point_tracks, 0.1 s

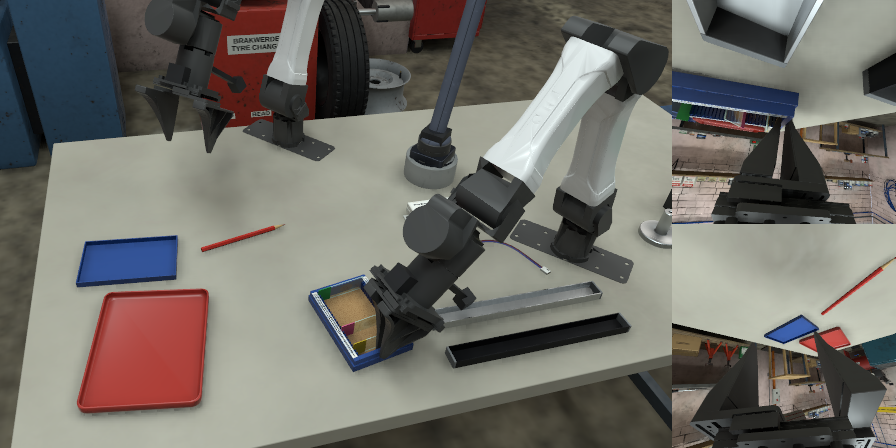R -247 -142 1025, -27 95 14, 93 29 -24, 75. L 67 171 826, -65 74 19, 45 57 -69, 7. Camera 664, 5 -78 -62
0: (206.0, 69.3, 1.009)
1: (164.9, 132.1, 1.036)
2: (213.7, 146.8, 1.014)
10: (444.6, 285.4, 0.803)
11: (389.4, 355.5, 0.817)
12: (379.4, 341.3, 0.836)

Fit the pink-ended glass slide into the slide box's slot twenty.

10: (444.6, 285.4, 0.803)
11: (388.1, 353.6, 0.819)
12: (380.7, 343.1, 0.833)
